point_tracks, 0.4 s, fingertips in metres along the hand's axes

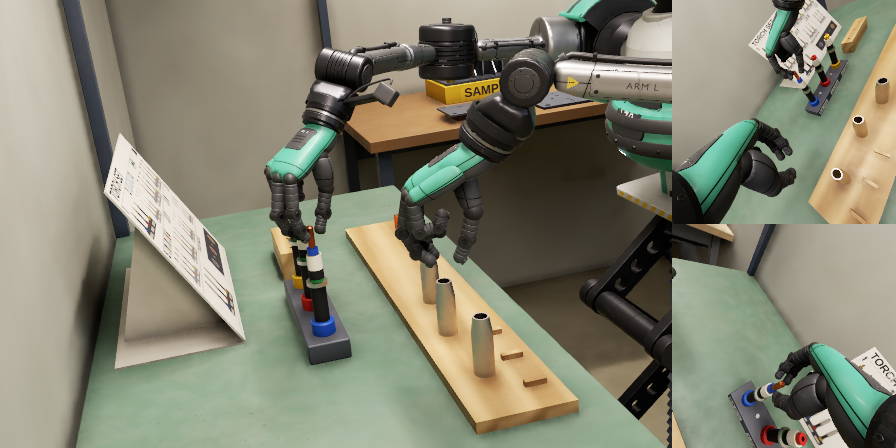R -35 5 1083, 12 94 31, -76 29 -59, 17, tips 15 31 124, 24 63 126, 6 63 125, -10 39 62, -21 39 56. L 124 32 912, 13 94 32, 94 -1 -34, 18, tips 15 -31 124, 24 -63 125, 7 -63 125, -10 -40 66, -22 -39 59. Base. Camera 519, -12 -94 -32
0: (297.1, 140.5, 1.046)
1: (319.6, 223.1, 1.093)
2: (298.4, 231.1, 1.072)
3 thumb: (0.015, 0.031, 0.124)
4 index: (0.024, 0.063, 0.126)
5 middle: (0.006, 0.063, 0.125)
6 ring: (-0.010, 0.039, 0.062)
7 little: (-0.021, 0.039, 0.056)
10: (434.7, 149.4, 0.874)
11: (460.7, 251.4, 0.905)
12: (428.0, 251.5, 0.918)
13 thumb: (0.015, -0.031, 0.124)
14 index: (0.024, -0.063, 0.125)
15 middle: (0.007, -0.063, 0.125)
16 ring: (-0.010, -0.040, 0.066)
17 little: (-0.022, -0.039, 0.059)
base: (0.000, 0.000, 0.000)

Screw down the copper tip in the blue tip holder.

0: (295.7, 119.0, 1.048)
1: (318.3, 202.4, 1.095)
2: (297.0, 209.9, 1.074)
4 index: (0.024, 0.064, 0.126)
6 ring: (-0.010, 0.039, 0.065)
7 little: (-0.021, 0.039, 0.059)
10: (418.3, 142.9, 0.887)
11: (445.1, 242.5, 0.922)
12: (412.1, 244.8, 0.929)
13 thumb: (0.015, -0.030, 0.124)
15 middle: (0.007, -0.064, 0.125)
17 little: (-0.021, -0.039, 0.059)
